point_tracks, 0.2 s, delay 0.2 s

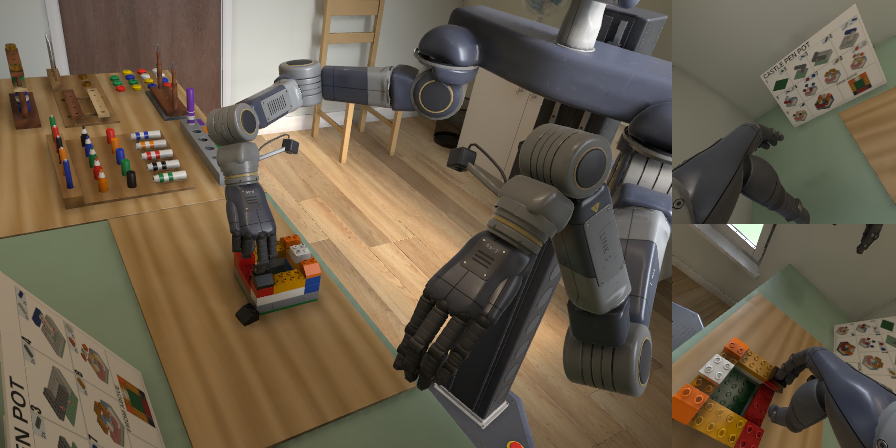R -145 57 978, -16 77 61, 45 61 -65, 37, tips 15 20 125, 24 72 125, 6 73 125, -10 40 66, -22 39 59. L 117 132 608, -12 82 55, 74 -30 60, 96, tips 15 12 123, 21 -106 124, 4 -106 125, -13 -107 122, -28 -104 102. Base. Camera 718, 12 -82 -55
0: (260.3, 201.8, 0.905)
1: (249.8, 244.4, 0.997)
2: (261.0, 264.8, 0.959)
3: (0.015, 0.020, 0.125)
4: (0.024, 0.072, 0.125)
5: (0.006, 0.073, 0.125)
6: (-0.010, 0.040, 0.066)
7: (-0.022, 0.039, 0.059)
10: (465.3, 255.3, 0.541)
11: (468.7, 318.3, 0.643)
12: (404.9, 362.7, 0.573)
13: (0.015, 0.012, 0.123)
14: (0.021, -0.106, 0.124)
15: (0.004, -0.106, 0.125)
16: (-0.013, -0.107, 0.122)
17: (-0.028, -0.104, 0.102)
base: (0.000, 0.000, 0.000)

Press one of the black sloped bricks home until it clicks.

0: (260.3, 209.1, 0.913)
1: (249.8, 250.6, 1.005)
2: (261.1, 271.2, 0.968)
4: (0.024, 0.074, 0.125)
7: (-0.021, 0.039, 0.059)
10: (465.9, 255.4, 0.541)
11: (469.2, 318.2, 0.642)
12: (405.3, 362.7, 0.572)
